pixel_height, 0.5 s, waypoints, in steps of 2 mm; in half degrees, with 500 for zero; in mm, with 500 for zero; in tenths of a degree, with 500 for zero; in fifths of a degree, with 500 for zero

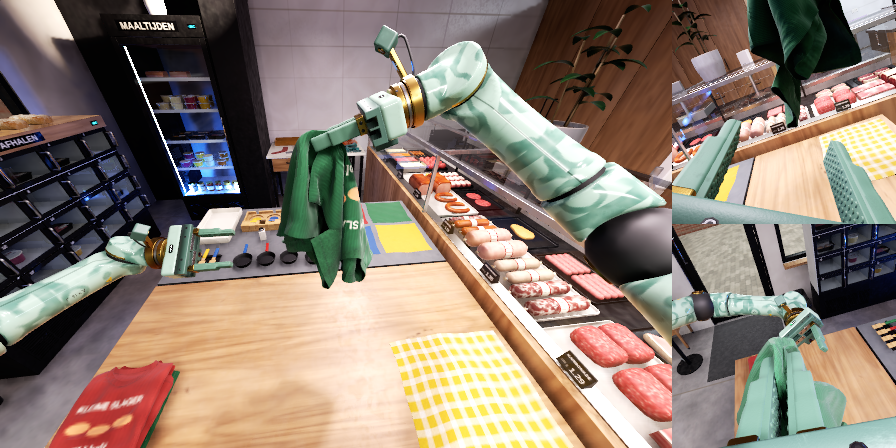R -25 92 366, -93 37 -2, -2 0 100, 7. L -247 333 389, 99 0 11, 9 56 -82, 65. Base. Head 9 34. Camera 1609, 0 57 82, 100 0 0

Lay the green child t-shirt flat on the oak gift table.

R319140758500500500501 L251247639446538492503 B500500500
